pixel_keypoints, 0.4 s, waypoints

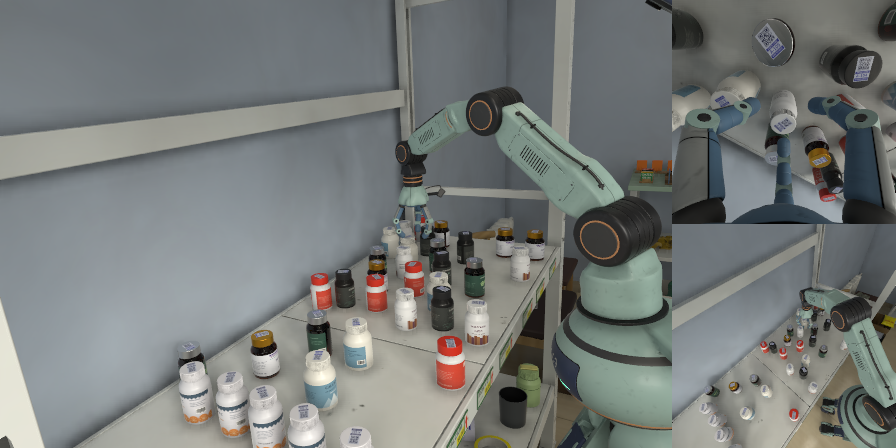R 248 24 1515, 9 96 27, -36 28 -89, 62, tips 0 -39 147, 34 20 147, -34 19 147. Base. Camera 601, -8 -96 -27

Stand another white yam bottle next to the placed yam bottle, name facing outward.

R565468501569517499563528504t500503500i497499500m503498500
